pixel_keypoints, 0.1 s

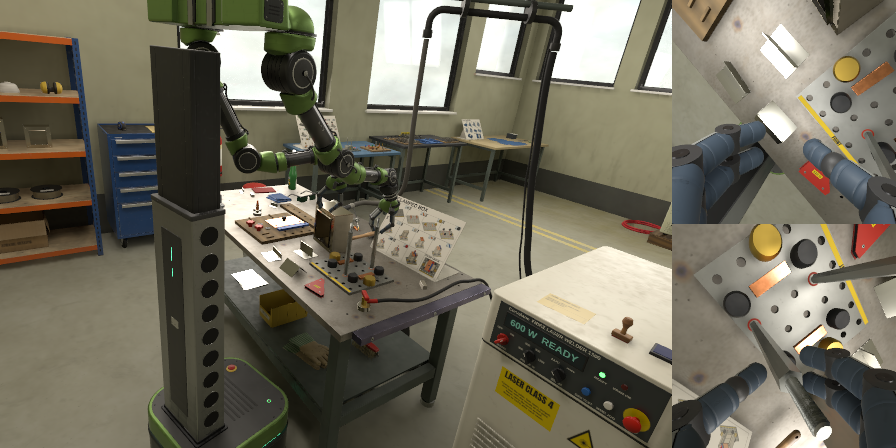R 184 21 1809, -39 87 30, -91 -33 -25, 26, tips 0 -22 145, 12 21 147, -12 21 146. L -41 -74 1784, -38 84 39, 90 43 -4, 30, tips 0 24 146, 12 -23 147, -12 -23 147. Base. Camera 1617, 10 -93 -36

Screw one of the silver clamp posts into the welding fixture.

R550468509544506506537504496t500500500i500501500m500501500 L500437500496478500483468500t500500500i500500500m500501499 B500500500
